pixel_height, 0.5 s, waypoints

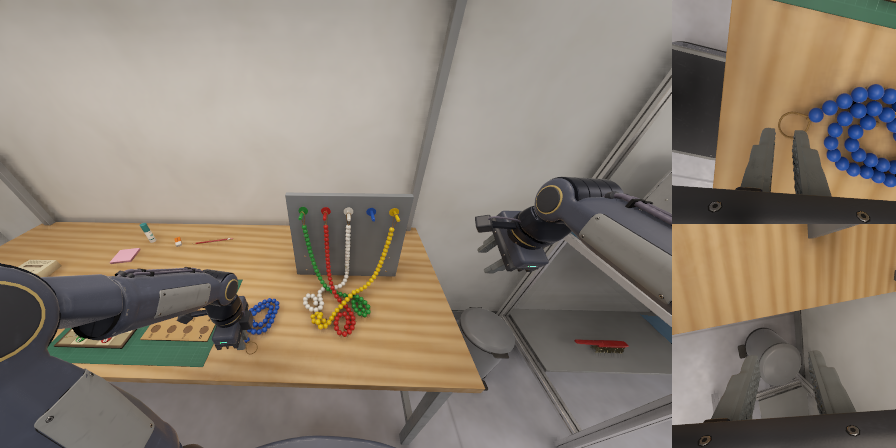R 351 371 371, 1 92 39, 3 -39 92, 40. L -252 605 299, 0 100 0, -9 0 100, 14. Base. Camera 672, 0 59 81, 100 0 0

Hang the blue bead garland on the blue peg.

R490260297499500500500 L241342060500500500500 B500500500
